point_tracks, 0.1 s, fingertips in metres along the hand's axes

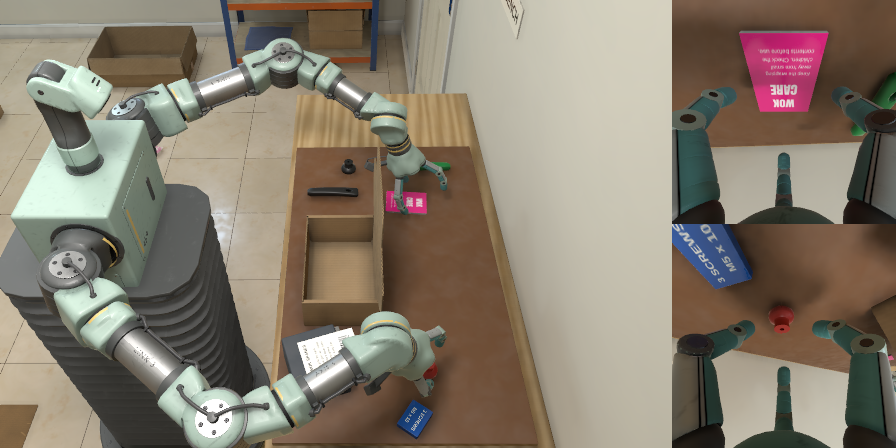R 167 263 1099, 37 33 87, -20 -88 42, 74, tips 0 -45 146, 39 22 146, -39 22 147. L 208 -84 1449, 37 65 66, -38 -55 75, 116, tips 0 66 147, 57 -33 147, -57 -33 147. Base. Camera 1077, -2 -67 -74
0: (404.7, 350.4, 0.995)
1: (427.8, 382.8, 1.079)
2: (414.8, 335.2, 1.119)
3 thumb: (0.000, -0.045, 0.146)
4 index: (0.039, 0.022, 0.146)
5 middle: (-0.039, 0.022, 0.147)
10: (402.7, 155.9, 1.369)
11: (403.8, 177.1, 1.500)
12: (429.7, 203.9, 1.398)
13 thumb: (0.000, 0.066, 0.147)
14 index: (0.057, -0.033, 0.147)
15 middle: (-0.057, -0.033, 0.147)
base: (0.000, 0.000, 0.000)

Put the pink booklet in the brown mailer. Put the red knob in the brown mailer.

0: (406.5, 348.9, 0.999)
1: (431.3, 382.0, 1.081)
2: (417.0, 335.2, 1.123)
5 middle: (-0.039, 0.022, 0.146)
10: (402.6, 155.8, 1.369)
11: (403.7, 177.1, 1.500)
12: (429.6, 203.9, 1.398)
13 thumb: (0.000, 0.066, 0.146)
14 index: (0.057, -0.033, 0.146)
15 middle: (-0.057, -0.033, 0.146)
